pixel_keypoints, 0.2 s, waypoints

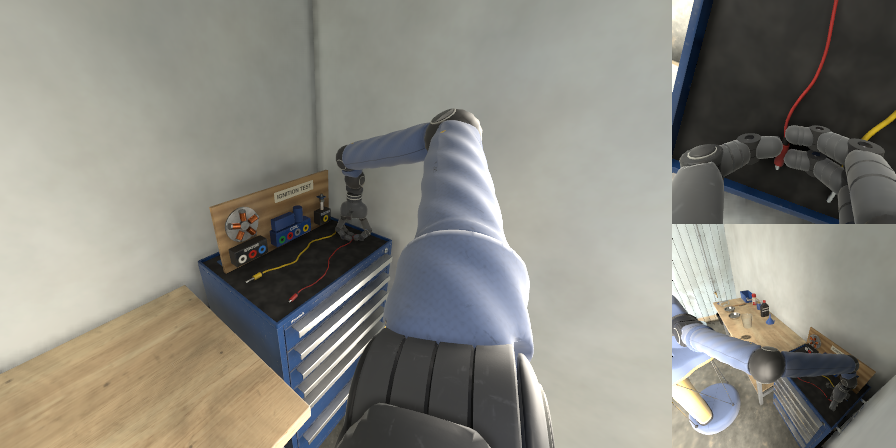R 72 63 1179, 1 89 46, -94 -16 31, 2, tips 0 -13 158, 15 11 159, -15 11 160. Base. Head -64 27. Camera 602, 0 -89 -46

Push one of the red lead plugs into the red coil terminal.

R517475490517515492515514489t500508496i500493497m500492496 B500500500
